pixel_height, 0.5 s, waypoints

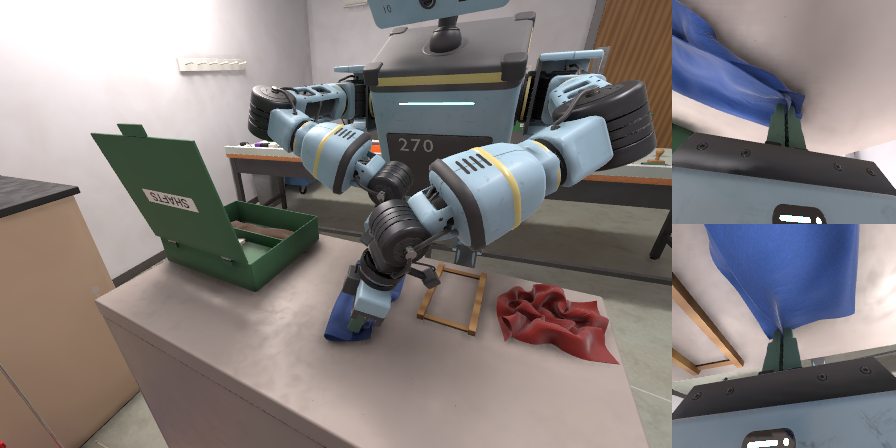R 117 395 596, 11 97 19, -88 0 48, 2. L 15 396 411, -29 94 17, -18 12 -98, 2. Base. Camera 420, -2 44 90, 100 5 0

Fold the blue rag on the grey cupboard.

R394261025500500500498 L356322025510499517501 B500500500
